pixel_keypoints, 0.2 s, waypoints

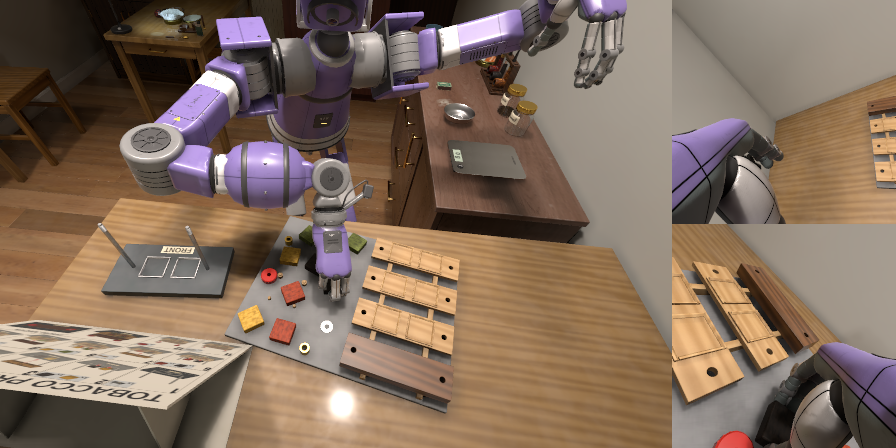R -4 120 666, -11 65 75, 16 76 -63, 36, tips 15 20 124, 24 71 125, 6 72 125, -10 41 65. L 373 -270 539, -4 64 76, -29 -74 61, 96, tips 15 12 123, 21 -106 124, 4 -106 125, -13 -107 122. Base. Camera 1438, 4 -64 -76

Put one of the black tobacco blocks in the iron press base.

R476506428471551433474577444t501519496i499490498m499491497r500500496 L767136501 B501500500
